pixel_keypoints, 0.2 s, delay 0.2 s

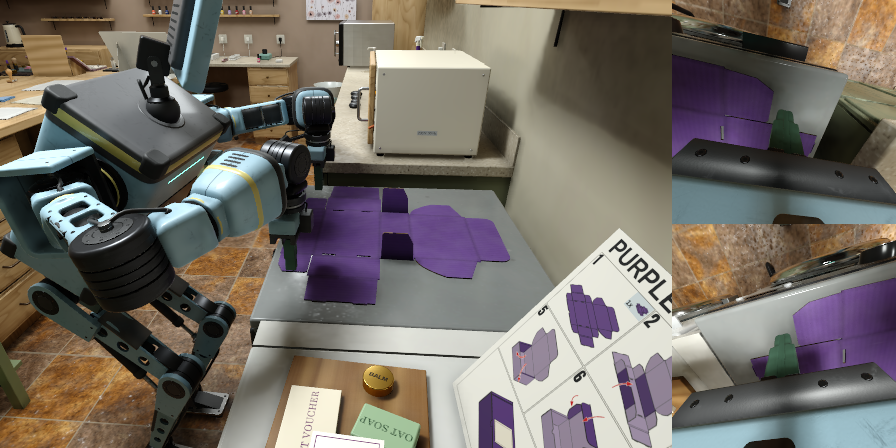R -88 77 817, 0 89 46, 10 -46 88, 0. L -48 -108 1161, 0 87 49, 10 -49 87, 0. Base. Camera 491, 0 -88 -48

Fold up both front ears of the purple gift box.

R451477504454564504456556504 L481382501482442501481446501
